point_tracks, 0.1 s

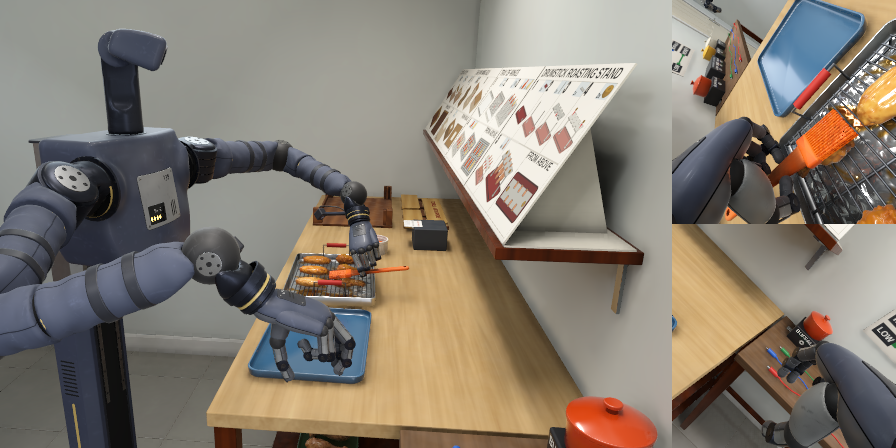R -33 203 755, 13 95 29, 98 -17 10, 54, tips 15 12 124, 23 81 125, 6 82 126, -10 40 66, -22 39 60. L 77 134 1399, 26 93 25, 7 -28 96, 8, tips 18 -31 106, 18 -63 108, 6 -45 66, -10 -42 59, -22 -40 53. Base. Camera 1471, 1 -96 -28
0: (299.3, 289.0, 0.720)
1: (286.1, 371.2, 0.751)
2: (337.6, 361.2, 0.759)
3: (0.015, 0.012, 0.124)
4: (0.023, 0.081, 0.125)
5: (0.006, 0.082, 0.126)
6: (-0.010, 0.040, 0.066)
7: (-0.022, 0.039, 0.060)
10: (352.9, 231.6, 1.369)
11: (364.4, 272.1, 1.412)
12: (364.3, 276.0, 1.386)
13: (0.018, -0.031, 0.106)
14: (0.018, -0.063, 0.108)
15: (0.006, -0.045, 0.066)
16: (-0.010, -0.042, 0.059)
17: (-0.022, -0.040, 0.053)
base: (0.000, 0.000, 0.000)

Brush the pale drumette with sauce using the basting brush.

0: (299.6, 289.1, 0.720)
1: (286.3, 371.4, 0.751)
2: (337.8, 361.3, 0.759)
3: (0.015, 0.012, 0.125)
6: (-0.010, 0.041, 0.066)
7: (-0.021, 0.039, 0.060)
10: (349.1, 231.9, 1.370)
11: (360.7, 272.6, 1.412)
12: (360.5, 276.0, 1.388)
13: (0.017, -0.032, 0.105)
14: (0.018, -0.059, 0.107)
17: (-0.021, -0.041, 0.053)
